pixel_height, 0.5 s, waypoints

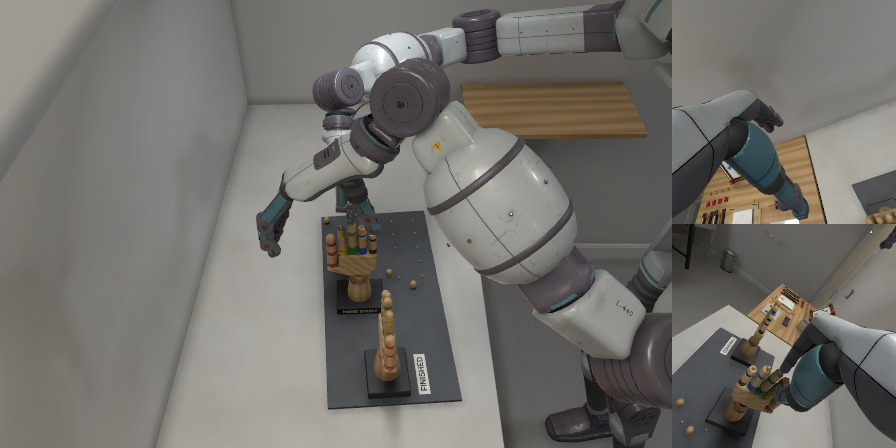R -19 934 1009, -1 99 -15, -3 -16 -99, 10, tips 21 36 153, 23 80 155, 9 54 93. L -53 645 654, 0 100 0, 99 0 13, 119, tips 22 14 152, 30 -130 154, 6 -130 154. Base. Camera 1215, -4 69 72, 100 5 0

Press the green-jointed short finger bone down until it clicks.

R349213267500500500500t500500500i500499500m500499499 L322230569 B500500500
